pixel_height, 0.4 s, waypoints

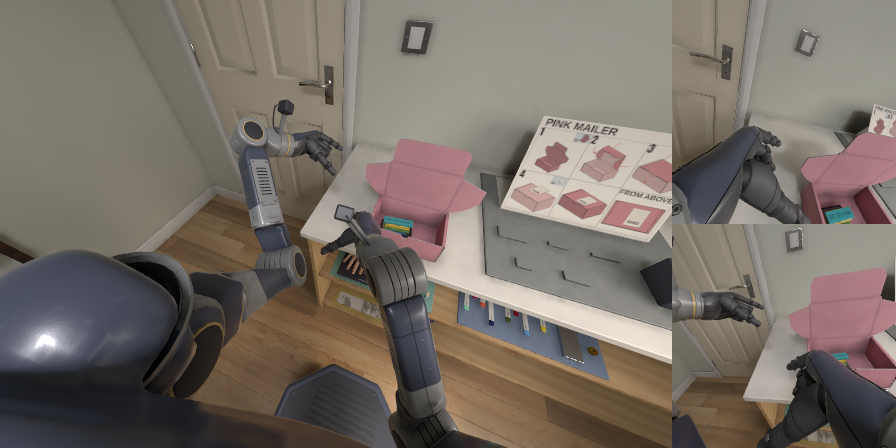R 8 419 323, -60 71 37, 53 0 85, 71, tips 15 -12 123, 15 105 124, 6 43 74, -10 40 66, -21 39 59. L 1 365 545, 81 57 -15, -18 0 -98, 71, tips 15 12 123, 15 -105 124, 6 -44 74, -10 -40 66, -21 -39 60. Base. Head 22 50. Camera 587, 0 77 64, 100 0 0

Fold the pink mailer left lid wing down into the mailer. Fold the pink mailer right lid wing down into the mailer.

R372226178500500500472t499519501i499480501m500500499r500500500l500500500 L352158197499499500471t500482502i500525502m500500500r501501500l500500500 B500500500
